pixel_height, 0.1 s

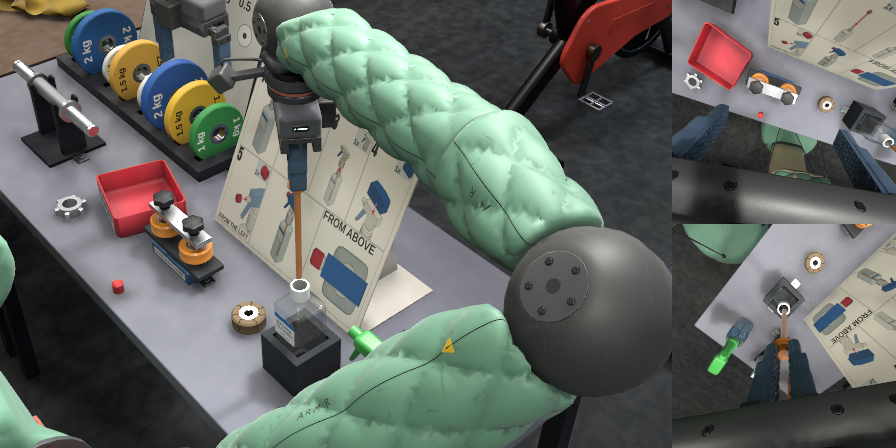R -41 673 903, 0 100 0, -14 0 99, 11. L -196 668 1157, 0 100 0, 74 0 -67, 110. Camera 1028, 1 64 77, 100 -1 0

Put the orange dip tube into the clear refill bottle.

R297182344499500500489 L193065360500500500500
